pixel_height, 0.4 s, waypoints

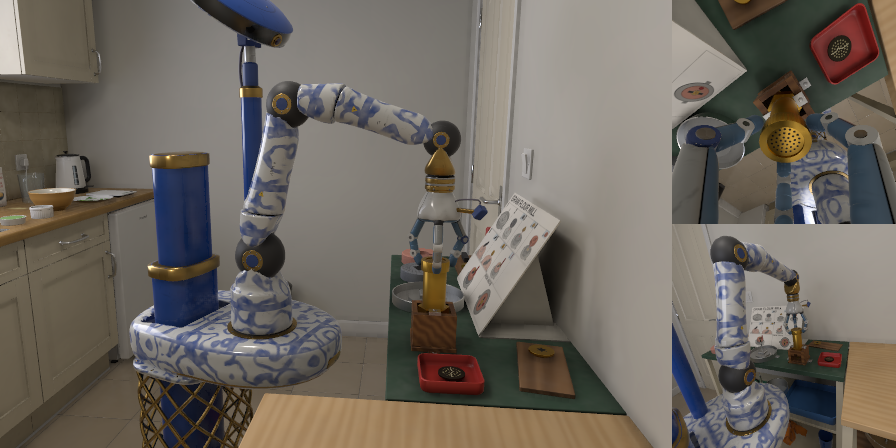R 209 289 1034, 0 100 0, -94 -1 -33, 58, tips 0 -35 146, 32 18 146, -33 19 147. Base. Camera 468, 0 20 98, 100 0 0

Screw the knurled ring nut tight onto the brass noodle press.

R436261178500481500510t500494500i504503500m497502500 B500500500
